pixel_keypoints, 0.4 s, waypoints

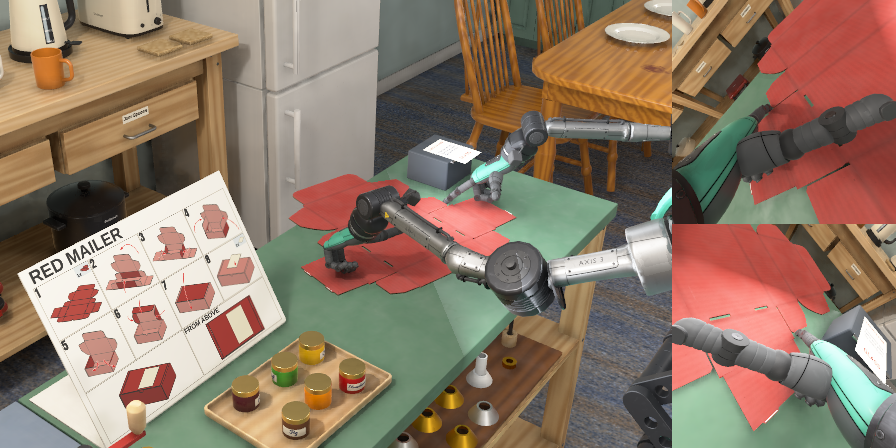R 346 -31 2017, 13 89 44, -91 -7 41, 72, tips 122 1 32, 26 143 97, 5 33 82, -9 30 78, -19 32 73. L 38 106 1779, 8 91 40, 63 27 -73, 73, tips 122 -1 31, 26 -144 96, 6 -33 83, -9 -30 78, -19 -32 73. Base. Camera 1805, 1 -86 -50

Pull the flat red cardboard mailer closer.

R661412494683486494646483493t500500500i504497503m500500500r500500500l501500500 L535509486555603485526584484t500500500i502504505m500500500r500500500l502500500 B500500500
